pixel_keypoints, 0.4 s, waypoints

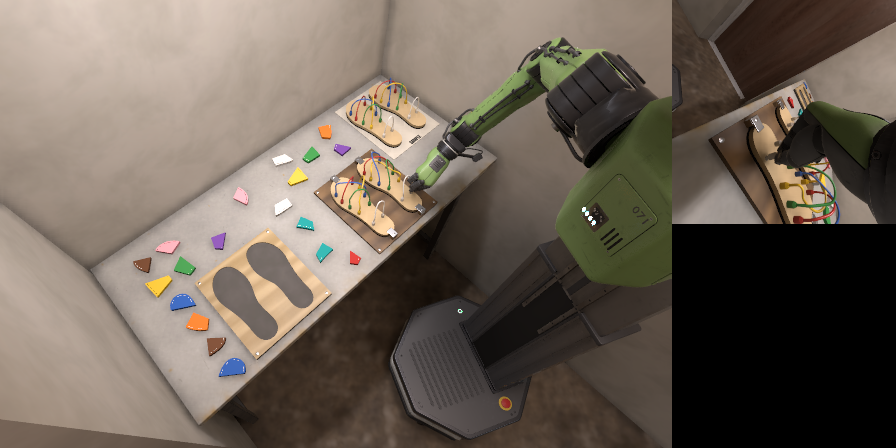R 235 -111 1265, -43 33 84, -51 68 -53, 0, tips 15 39 126, 16 53 126, 6 44 67, -10 42 59. Base. Camera 1105, 1 -49 -87

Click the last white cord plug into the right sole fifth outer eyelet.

R593414495578441500574446502t500511497i501490497m500500500r500500500 B500500500
